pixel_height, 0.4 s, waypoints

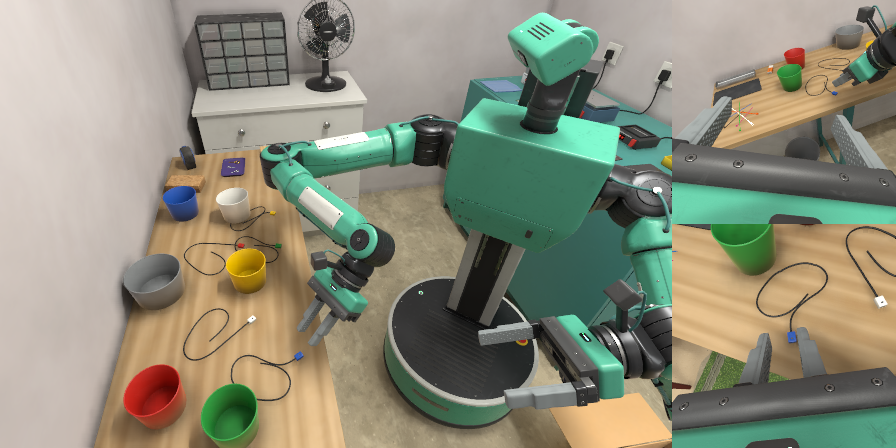R -50 620 406, -56 71 -44, -62 -1 78, 29. L 221 460 253, -96 27 0, 11 38 92, 110. Camera 693, 0 65 76, 100 0 0

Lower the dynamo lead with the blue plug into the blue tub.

R315329053500500500500 L499363233500500500500
